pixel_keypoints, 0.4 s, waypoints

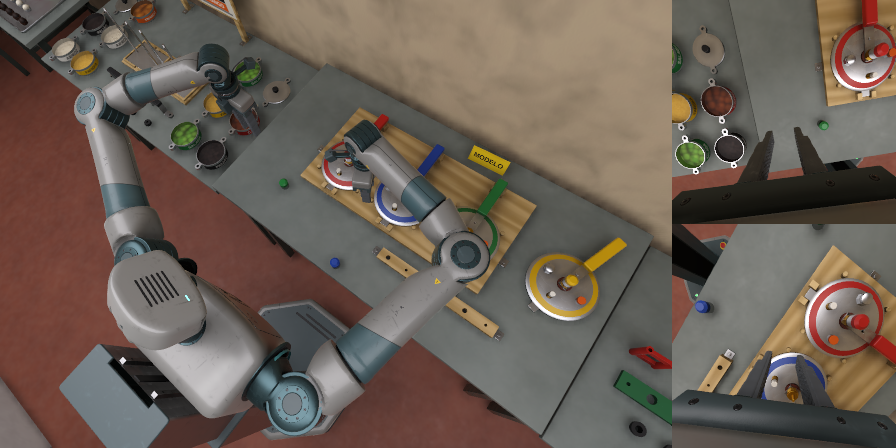R 93 -97 1110, 12 37 92, 20 -92 34, 44. L -259 -293 1162, 14 37 92, 76 55 -34, 38. Base. Camera 1961, -12 -37 -92

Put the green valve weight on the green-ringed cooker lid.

R474399535479445531483417531 L359312521383357520371345519 B500500500
